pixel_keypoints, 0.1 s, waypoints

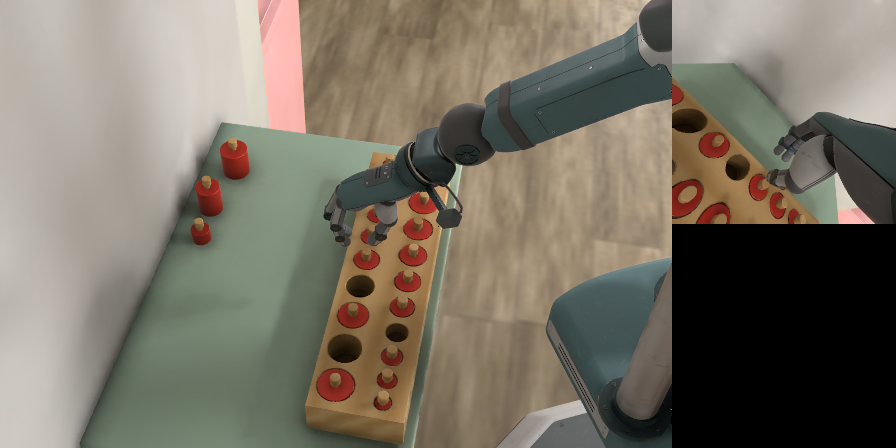R 33 17 1235, -7 63 77, -99 -16 4, 22, tips 15 29 124, 24 65 126, 6 65 125. Base. Camera 1062, -2 -66 -75

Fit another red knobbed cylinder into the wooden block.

R477415527490505524457496525t500500500i500501500m500501500 B499500500
